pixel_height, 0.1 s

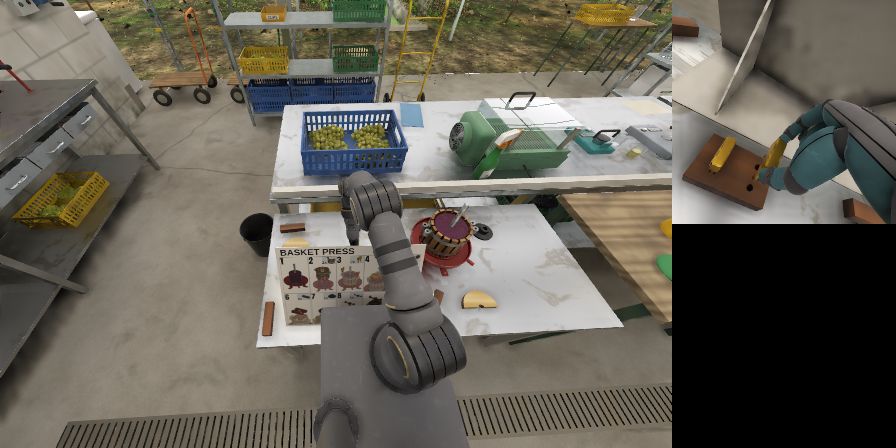R 77 711 413, 20 98 -3, -17 1 -99, 18, tips 13 18 104, 13 61 105, 5 36 55. Base. Camera 807, 0 82 58, 100 0 0

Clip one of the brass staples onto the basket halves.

R359241111500537500485t504538483i505461481m500500498
